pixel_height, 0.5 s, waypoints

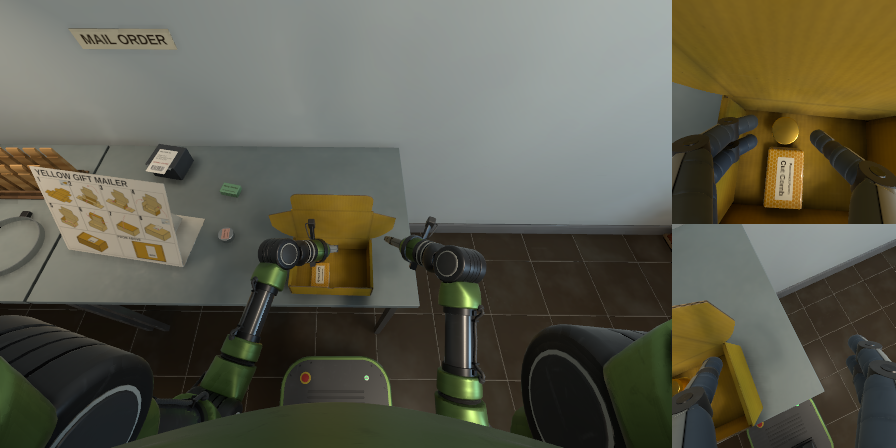R 215 730 344, 18 87 47, 93 0 -36, 126, tips 0 -75 145, 12 74 147, -12 74 147. L -59 818 389, 2 87 50, 100 0 -3, 54, tips 0 36 145, 12 -35 146, -12 -35 146. Base. Head 0 60. Camera 924, 0 87 50, 100 0 0

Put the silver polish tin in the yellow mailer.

R416247198501502498500t500501500i500501499m500501499 L274246135495495507515t500508500i500491500m500491500 B500500500
